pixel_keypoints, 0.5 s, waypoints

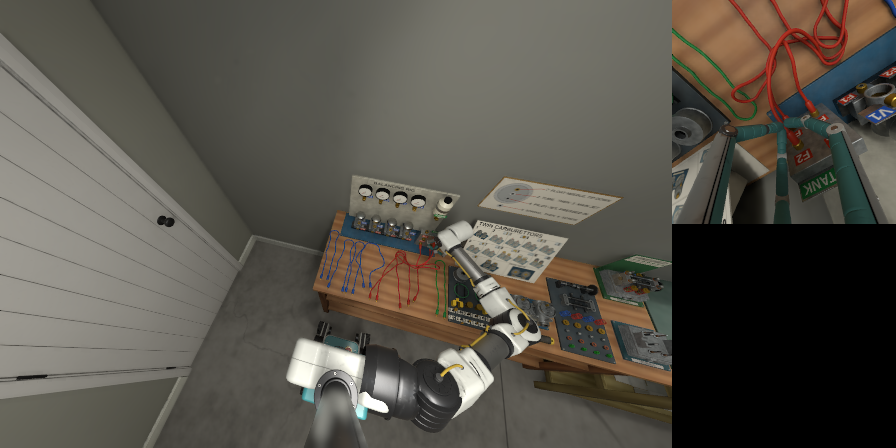R 518 128 1181, 6 33 94, -20 -92 33, 2, tips 0 -7 199, 11 0 199, -4 -2 199. Base. Camera 1183, -1 -51 -86

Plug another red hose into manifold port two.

R606527487598543485596529493t500486501i505510500m486513501 B500500500
